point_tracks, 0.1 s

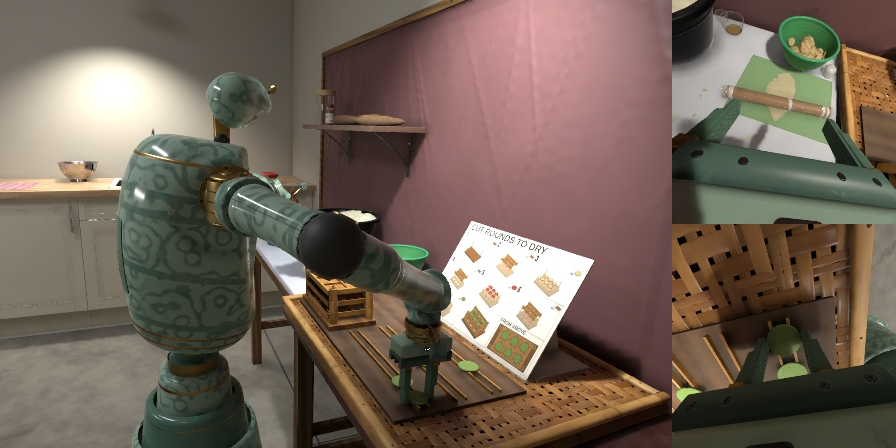R 158 331 872, -4 98 20, -93 3 -36, 44. L -71 12 1626, 68 58 44, 40 21 -89, 110. Base. Camera 563, 3 -98 -21
0: (421.0, 335.5, 0.848)
1: (430.0, 389.7, 0.884)
2: (401.6, 395.2, 0.861)
10: (291.6, 206.6, 1.573)
11: (322.2, 230.3, 1.568)
12: (309.4, 222.5, 1.684)
base: (0.000, 0.000, 0.000)

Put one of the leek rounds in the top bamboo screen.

0: (421.1, 332.1, 0.847)
1: (430.0, 386.5, 0.883)
2: (401.8, 391.9, 0.860)
